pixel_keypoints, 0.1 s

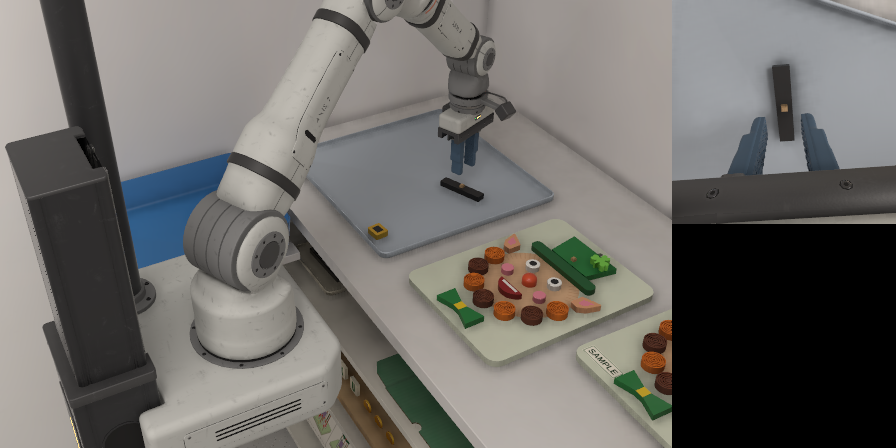R 241 -115 1694, 3 81 58, -67 44 -59, 30. Base. Camera 1808, -3 -81 -58

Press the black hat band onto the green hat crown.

R629328501633403501618419501 B500500500
